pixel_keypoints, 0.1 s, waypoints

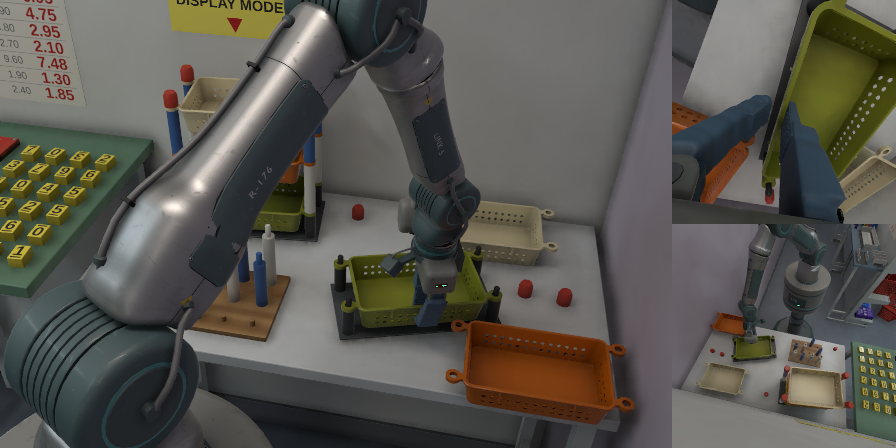R 141 136 1163, -3 71 70, -11 -70 70, 17. Base. Camera 849, 1 -81 -59

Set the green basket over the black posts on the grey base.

R596548501589638499583607503
